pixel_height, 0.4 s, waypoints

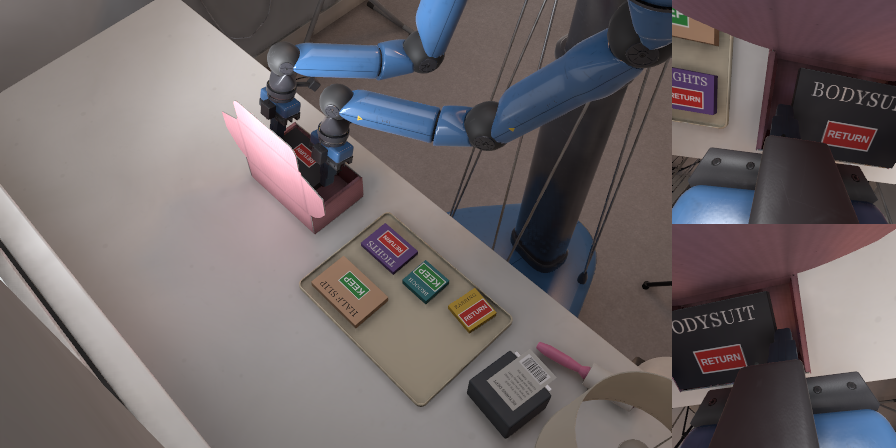R -248 1337 1137, -20 97 -16, -66 -1 75, 0. L -125 1340 999, -18 97 -18, -67 2 74, 0. Base. Camera 1455, -6 84 55, 100 8 0

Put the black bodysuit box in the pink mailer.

R279138106499499499501 L325179106501501501500 B500500500
